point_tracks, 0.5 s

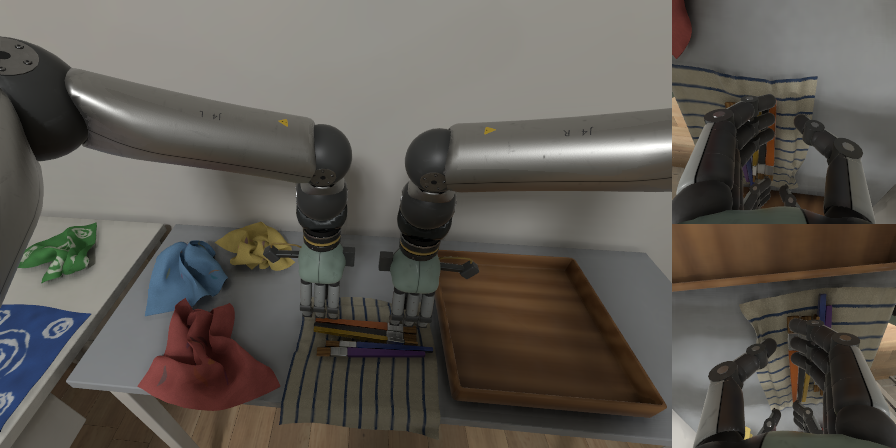R 127 156 595, 0 80 59, -9 59 -80, 15, tips 0 -18 144, 23 15 146, 0 15 146, -23 15 146. L -24 144 610, -2 80 60, 9 -59 80, 21, tips 0 21 144, 23 -18 146, 0 -18 146, -23 -18 146. Base. Camera 550, 0 -76 -66
0: (414.6, 260.4, 0.524)
1: (404.2, 301.4, 0.609)
2: (405.7, 316.8, 0.581)
3: (0.000, -0.018, 0.144)
4: (0.023, 0.015, 0.146)
5: (0.000, 0.015, 0.146)
6: (-0.023, 0.015, 0.146)
10: (321.4, 251.8, 0.539)
11: (323.3, 291.7, 0.627)
12: (320.5, 309.0, 0.594)
13: (0.000, 0.021, 0.144)
14: (0.023, -0.018, 0.146)
15: (0.000, -0.018, 0.146)
16: (-0.023, -0.018, 0.146)
base: (0.000, 0.000, 0.000)

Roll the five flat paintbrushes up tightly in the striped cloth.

0: (413.6, 255.8, 0.533)
1: (403.3, 295.9, 0.620)
2: (404.7, 311.5, 0.591)
3: (0.000, -0.018, 0.145)
5: (0.000, 0.016, 0.147)
6: (-0.023, 0.016, 0.146)
10: (322.5, 247.1, 0.549)
11: (324.8, 285.8, 0.639)
12: (322.1, 303.4, 0.605)
13: (0.000, 0.021, 0.145)
14: (0.023, -0.019, 0.147)
15: (0.000, -0.019, 0.146)
16: (-0.023, -0.019, 0.146)
